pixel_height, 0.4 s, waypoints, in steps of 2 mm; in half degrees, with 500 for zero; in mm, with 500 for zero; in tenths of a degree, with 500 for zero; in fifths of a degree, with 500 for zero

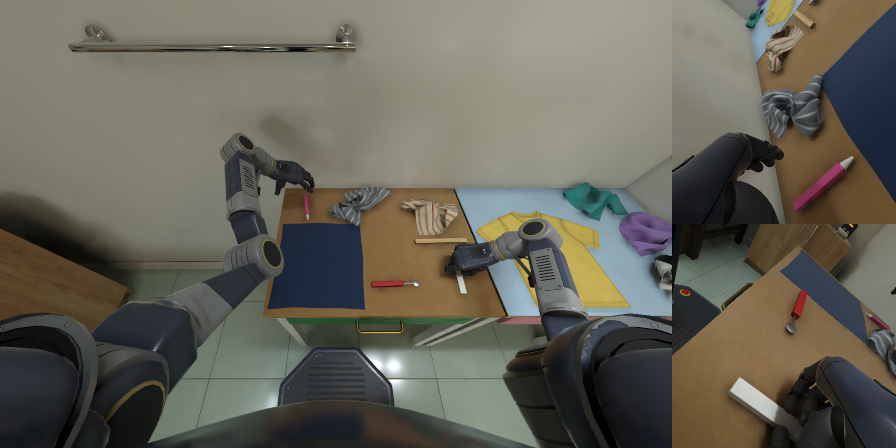R 380 668 280, 0 100 0, -100 0 4, 5, tips 18 32 107, 18 60 109, 6 43 66, -10 41 59, -21 40 54. L -145 565 542, -4 97 25, -99 0 -14, 96, tips 15 12 123, 21 -106 124, 4 -106 125, -13 -107 122, -28 -104 102. Base. Head 0 54. Camera 1448, 0 82 58, 100 0 0

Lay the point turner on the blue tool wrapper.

R458271398500500500495t500503498i501494498m500501499r499501499l500501499 L293190441 B500500500 E499500
